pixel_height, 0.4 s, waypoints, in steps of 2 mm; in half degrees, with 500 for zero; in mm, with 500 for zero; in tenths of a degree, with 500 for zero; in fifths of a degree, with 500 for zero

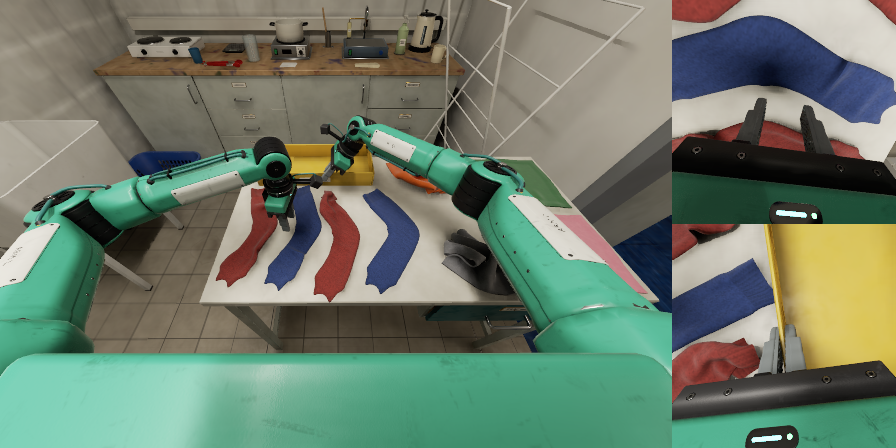R -40 521 624, -57 82 0, 0 0 100, 5. L -137 501 404, 0 100 -2, -14 -2 -99, 40. Base. Head 0 52. Camera 1426, 0 79 62, 100 0 0

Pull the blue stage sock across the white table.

R323175453501500500495 L298187457500474500500 B500500500 E500500
